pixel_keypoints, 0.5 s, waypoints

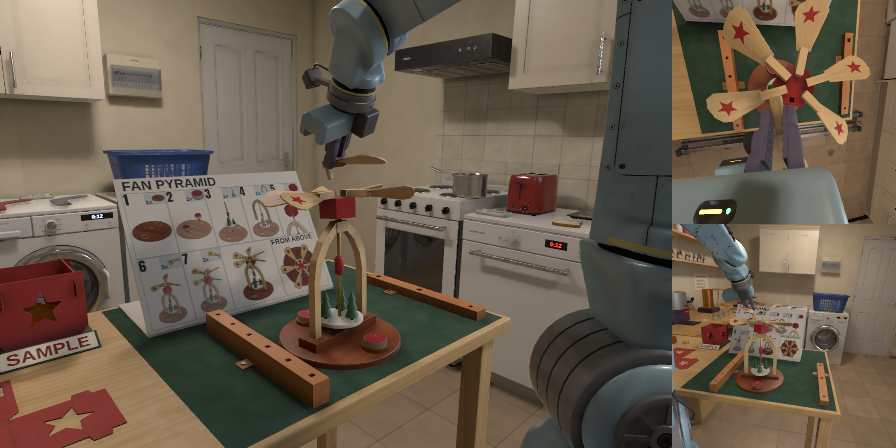R 1 -104 679, -20 74 64, 63 -40 66, 11. Camera 1208, 1 -98 -19

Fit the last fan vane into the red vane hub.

R520291504497404507509397501
